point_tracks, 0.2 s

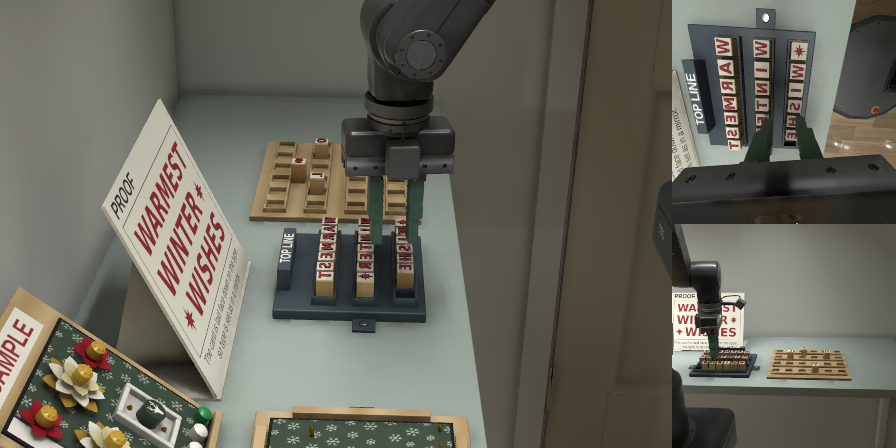R 62 7 1192, -1 90 43, 99 -3 10, 27. Base. Camera 597, 1 -90 -44
0: (397.1, 123.2, 1.140)
1: (371.0, 229.9, 1.190)
2: (414.7, 228.4, 1.194)
base: (0.000, 0.000, 0.000)

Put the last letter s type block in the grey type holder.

0: (375.1, 101.8, 1.181)
1: (352.8, 207.8, 1.227)
2: (392.4, 201.8, 1.241)
